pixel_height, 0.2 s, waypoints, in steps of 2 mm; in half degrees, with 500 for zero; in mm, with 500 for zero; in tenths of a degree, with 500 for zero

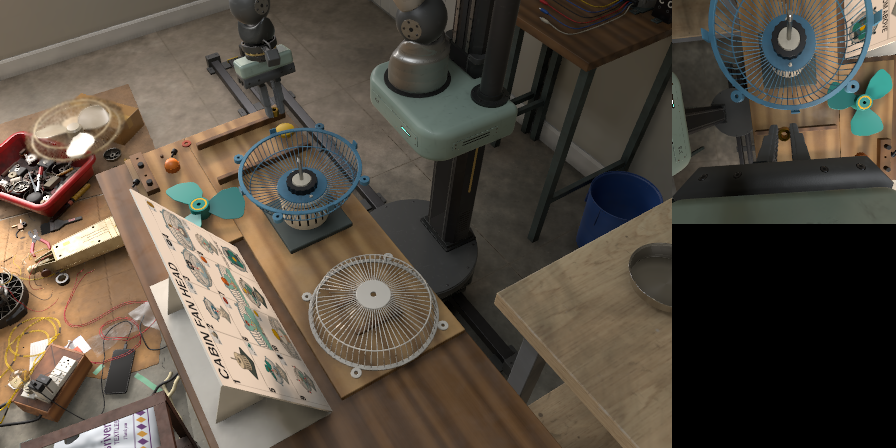R -163 777 998, 10 98 -18, -87 0 -49, 16. Base. Camera 1797, -3 76 65, 100 4 0

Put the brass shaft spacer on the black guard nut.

R277108524500500500485 B500500500
